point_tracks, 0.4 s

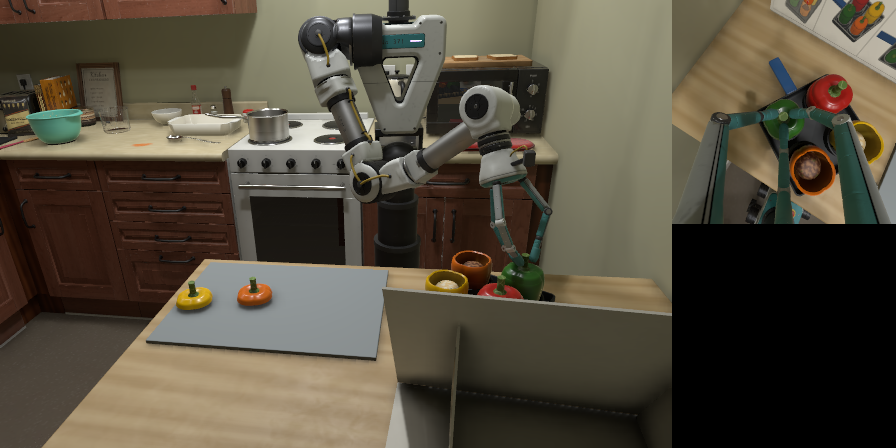R 345 63 901, 22 97 -7, -95 23 21, 18, tips 0 -16 199, 13 8 199, -12 7 199. Base. Camera 544, -4 -91 -40
0: (506.3, 194.3, 0.909)
1: (532.6, 255.2, 0.897)
2: (511.6, 259.5, 0.904)
3: (0.000, -0.016, 0.199)
4: (0.013, 0.008, 0.199)
5: (-0.012, 0.007, 0.199)
base: (0.000, 0.000, 0.000)

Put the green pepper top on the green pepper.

0: (503.0, 184.3, 0.902)
1: (531.8, 245.1, 0.889)
2: (506.1, 250.5, 0.898)
3: (0.000, -0.020, 0.199)
4: (0.018, 0.010, 0.199)
5: (-0.018, 0.011, 0.200)
